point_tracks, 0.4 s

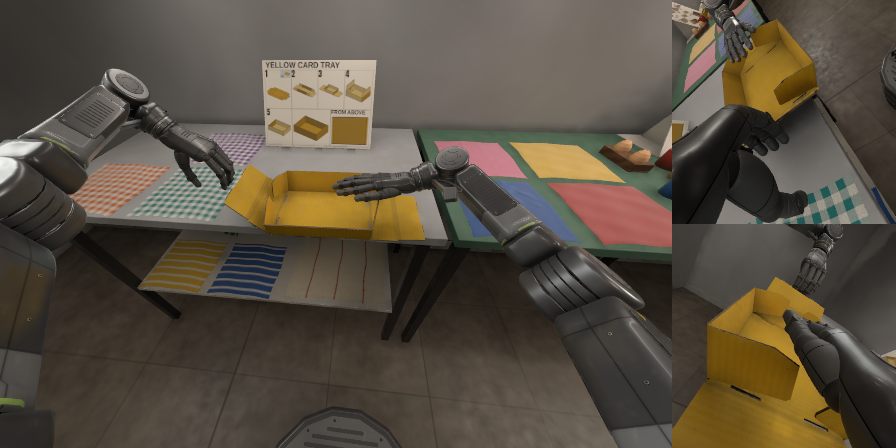R 83 -33 593, -46 67 58, -88 -41 -23, 28, tips 55 104 74, 26 141 100, 4 153 102, -18 145 97, -40 123 85. L -318 -104 569, 2 70 71, -100 -5 7, 57, tips 15 -11 124, 21 -83 125, 4 -83 125, -13 -84 122, -27 -85 109. Base. Head 6 36. Camera 1266, -2 -70 -71
0: (394.2, 174.6, 0.523)
1: (374.0, 214.5, 0.598)
2: (358.5, 206.8, 0.587)
3: (0.055, 0.104, 0.074)
4: (0.026, 0.141, 0.100)
5: (0.004, 0.153, 0.102)
6: (-0.018, 0.145, 0.097)
7: (-0.040, 0.123, 0.085)
10: (186.5, 136.1, 0.484)
11: (195.4, 181.6, 0.572)
12: (224.3, 182.7, 0.567)
13: (0.015, -0.011, 0.124)
14: (0.021, -0.083, 0.125)
15: (0.004, -0.083, 0.125)
16: (-0.013, -0.084, 0.122)
17: (-0.027, -0.085, 0.109)
base: (0.000, 0.000, 0.000)
head: (0.106, 0.627)

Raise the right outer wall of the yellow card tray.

0: (393.6, 177.4, 0.529)
1: (373.7, 216.6, 0.604)
2: (358.3, 209.1, 0.593)
4: (0.026, 0.144, 0.096)
10: (186.7, 136.2, 0.484)
11: (195.4, 181.7, 0.572)
12: (224.4, 182.8, 0.567)
14: (0.021, -0.083, 0.126)
16: (-0.013, -0.085, 0.122)
